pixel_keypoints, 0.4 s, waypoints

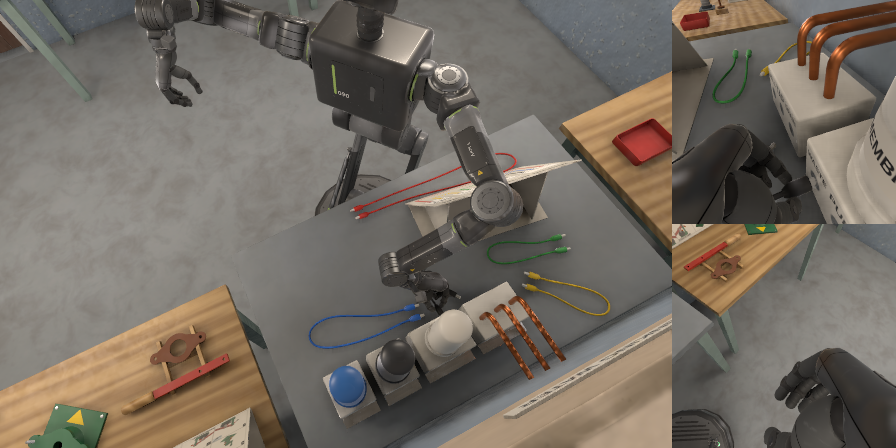R -400 -357 1165, 53 36 77, -70 69 16, 28, tips 15 25 124, 21 69 125, 4 68 125, -12 69 122, -28 71 110. L 291 235 1199, 23 78 58, -90 40 -18, 6, tips 15 -31 124, 15 -61 126, 6 -44 74, -10 -40 66, -21 -39 60. Base. Camera 2089, -6 -41 -91

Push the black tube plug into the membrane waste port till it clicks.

R320267500363297499350320501t500500500i500500500m500500500r500500500l500500500 L595576500596622501602618499t505462481i508537479m500500497r500500497l501500497 B500500500
